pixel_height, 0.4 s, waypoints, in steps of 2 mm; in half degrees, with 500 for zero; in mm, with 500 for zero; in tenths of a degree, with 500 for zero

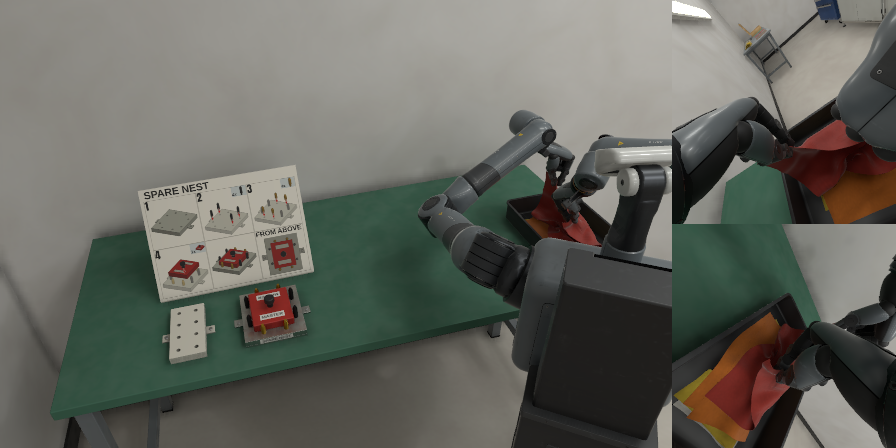R 601 858 1196, 37 93 2, -36 13 92, 0, tips 14 39 124, 24 49 124, 6 45 64, -14 43 57. L 598 814 1324, 7 100 0, -97 7 -24, 0, tips 15 -41 124, 24 -52 125, 6 -45 63, -14 -43 56. Base. Camera 1778, -3 58 82, 100 6 0

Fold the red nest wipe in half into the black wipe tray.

R574215467499500505500t504516495i498486494m500500500r500500500 L556180483500500501500t504484495i499515494m500500500r500500500 B500500500
